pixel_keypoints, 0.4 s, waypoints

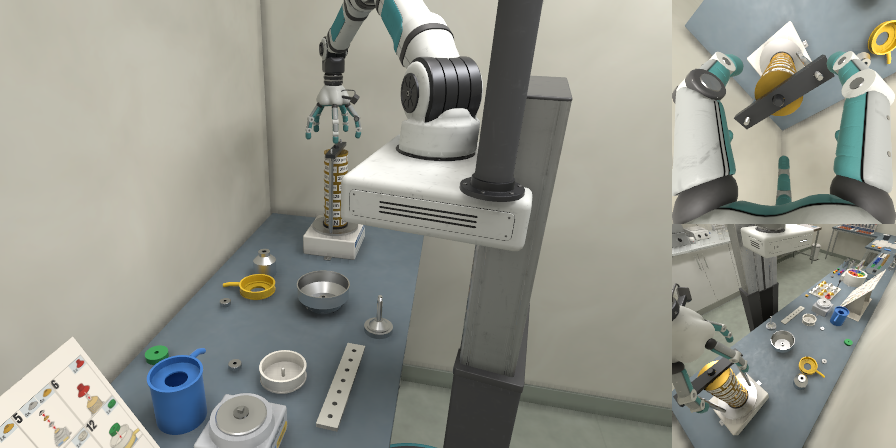R -10 -292 1504, -1 91 41, -98 -9 19, 147, tips 0 -80 147, 78 -25 147, 49 67 147, -48 67 147, -79 -26 147. Base. Camera 749, 1 -91 -41

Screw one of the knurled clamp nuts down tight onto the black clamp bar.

R481318452504379460458376447t500509500i484505500m490487500r511486500l516505500 B500500500
